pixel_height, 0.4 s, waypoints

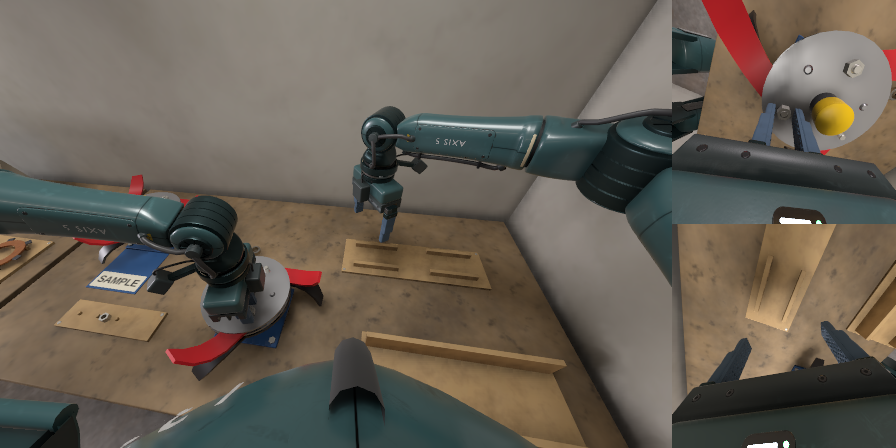R 80 362 395, -1 100 0, 44 0 -90, 98. L -161 407 206, -1 100 0, -11 -1 99, 25. Base. Camera 528, 0 68 73, 100 0 0

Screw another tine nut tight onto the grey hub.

R370220166 L247308121501392499500
